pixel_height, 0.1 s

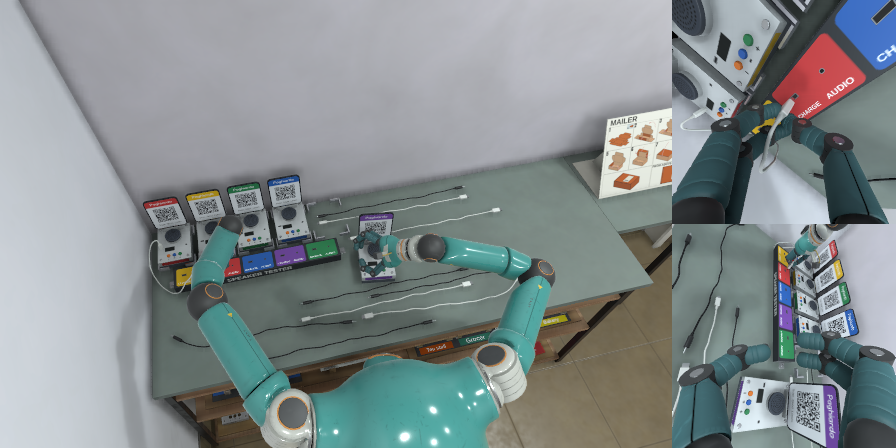R 50 1144 737, -78 55 28, -18 -64 75, 25, tips 0 -22 130, 12 20 131, -12 20 131. L -409 1301 812, -40 91 8, 69 36 -63, 0, tips 0 5 144, 12 -11 147, -12 2 144. Base. Camera 1388, -1 80 59, 100 1 0

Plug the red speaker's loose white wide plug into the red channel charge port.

R356253244t500500500i500500500m500500500 L214262081500500500500t500474483i500526487m500515491 B500500500
